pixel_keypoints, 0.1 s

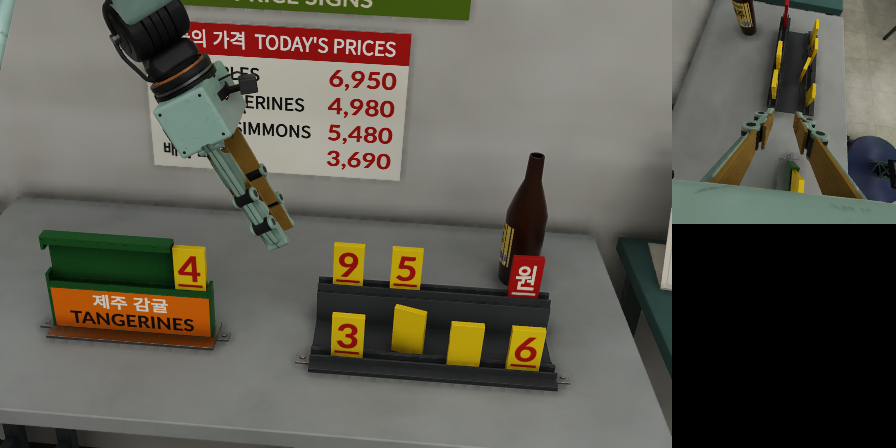R -91 1 1184, 46 79 40, -8 48 -87, 40. Camera 774, 3 -87 -50

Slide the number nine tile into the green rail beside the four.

R425389510468473510464502511
